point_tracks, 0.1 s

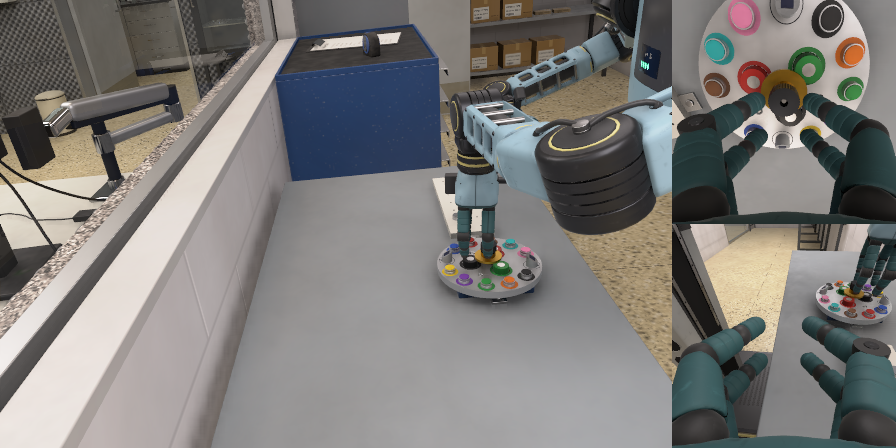R 393 -133 1070, 10 68 -73, -99 13 -1, 30, tips 19 -23 131, 19 23 131, -19 23 131, -19 -23 131. L 234 30 895, 12 88 46, -26 48 -84, 30, tips 19 23 131, 19 -23 131, -19 -23 131, -19 23 131. Base. Camera 531, -11 -88 -46
0: (512.3, 123.3, 1.157)
1: (545.0, 154.5, 1.070)
2: (520.3, 157.8, 1.070)
3: (0.019, -0.023, 0.131)
4: (0.019, 0.023, 0.131)
5: (-0.019, 0.023, 0.131)
6: (-0.019, -0.023, 0.131)
10: (475.9, 174.9, 0.840)
11: (475.1, 249.0, 0.874)
12: (476.4, 233.8, 0.916)
13: (0.019, 0.023, 0.131)
14: (0.019, -0.023, 0.131)
15: (-0.019, -0.023, 0.131)
16: (-0.019, 0.023, 0.131)
base: (0.000, 0.000, 0.000)

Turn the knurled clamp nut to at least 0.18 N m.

0: (512.3, 123.3, 1.157)
1: (544.9, 154.5, 1.070)
2: (520.4, 157.8, 1.070)
10: (476.1, 174.9, 0.841)
11: (474.6, 247.4, 0.880)
12: (477.0, 235.3, 0.913)
13: (0.019, 0.019, 0.131)
14: (0.019, -0.017, 0.131)
15: (-0.019, -0.018, 0.131)
16: (-0.019, 0.018, 0.131)
